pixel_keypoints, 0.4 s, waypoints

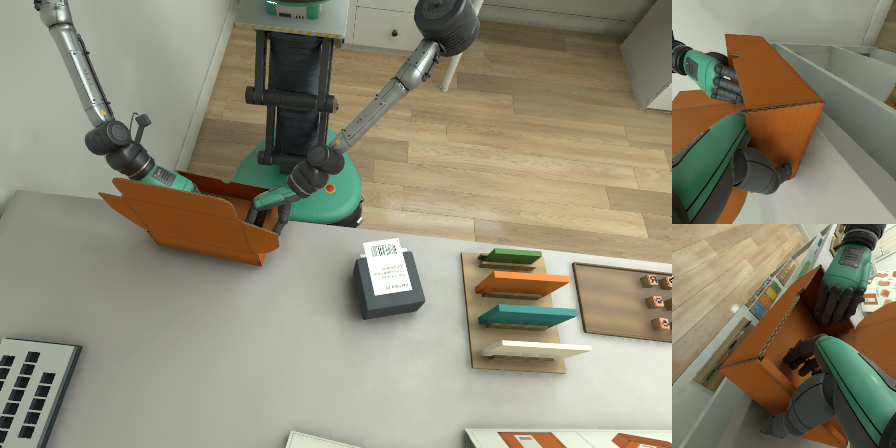R -346 -27 909, -15 64 75, 98 17 5, 74, tips 15 2 125, 18 92 125, 4 91 125, -13 87 122, -28 89 109. L -149 30 887, -16 94 30, 97 20 -11, 6, tips 10 -41 123, 20 -62 124, 4 -61 124, -12 -60 121, -27 -64 110. Base. Camera 1689, 6 -45 -89

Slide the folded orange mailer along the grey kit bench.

R329391426323452435353461433t502523499i502488500m500492500r500498500l500498500 L438443507435523504426520503t506483493i500502499m500503499r500500500l500500500 B500500500
